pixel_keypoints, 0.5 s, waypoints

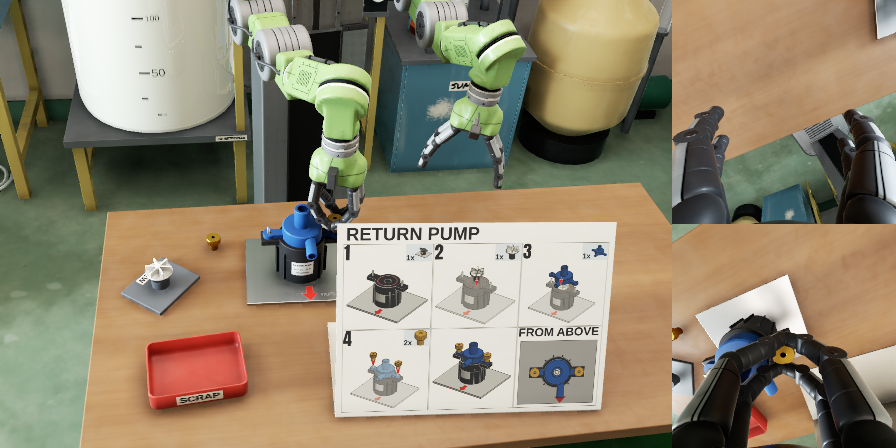R -1 -11 1304, -5 75 66, 97 19 -15, 0, tips 19 -3 145, 18 3 146, -18 2 145, -18 -5 146. L 242 -109 1439, -15 78 60, -96 -27 11, 126, tips 18 74 147, 18 -74 147, -18 -74 147, -18 74 147. Base. Camera 1833, 5 -75 -65

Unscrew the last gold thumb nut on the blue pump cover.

R502407500495493494502485506t500509495i500482490m500485492r500517490 L640334500 B500500500
